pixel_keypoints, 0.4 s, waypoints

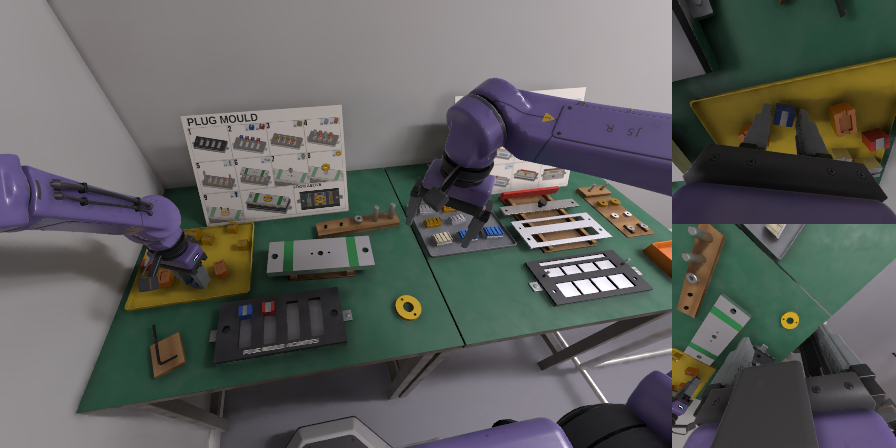R 189 6 498, 0 66 75, 86 38 -34, 94. L -334 132 642, 0 67 74, -97 -17 16, 36. Base. Camera 596, 0 -67 -74

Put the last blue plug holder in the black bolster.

R623426501571486500632522500 L334530480353575479361577487 B500500500
